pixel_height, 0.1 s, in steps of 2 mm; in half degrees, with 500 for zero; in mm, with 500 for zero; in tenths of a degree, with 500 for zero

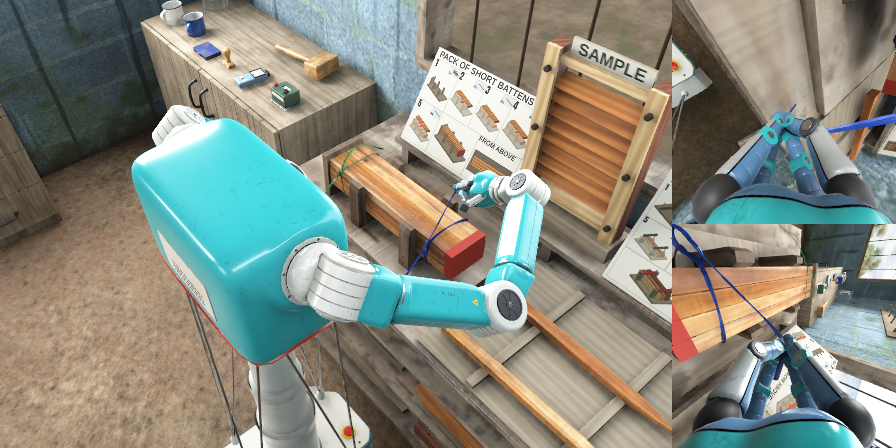R 241 988 1077, -51 54 67, 34 -59 74, 0, tips 0 -3 123, 6 0 128, 0 4 127, -6 0 125. L 59 1250 931, 57 81 16, 35 -42 84, 0, tips 0 4 124, 5 0 128, 0 -5 127, -5 0 127. Base. Camera 2093, -4 71 70, 100 6 0

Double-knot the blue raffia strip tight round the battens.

R465182555495503498500t500528475i452500451m500454453r540500456 L387306422500500500500t500469473i450500452m500547453r549500452 B500500500
